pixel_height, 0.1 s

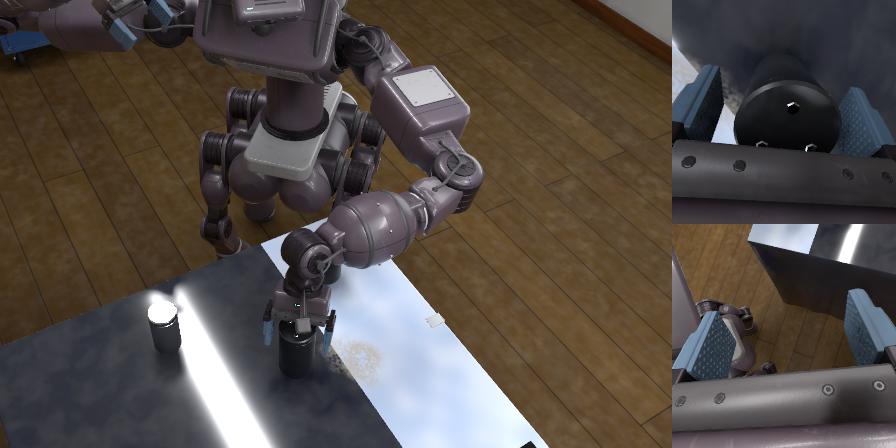R -329 782 1259, 69 58 -44, -55 1 -84, 94. L -10 1080 744, -6 93 -36, -99 0 16, 94. Camera 1171, 4 72 69, 100 -5 0

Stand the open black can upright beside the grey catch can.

R146027390 L298334099
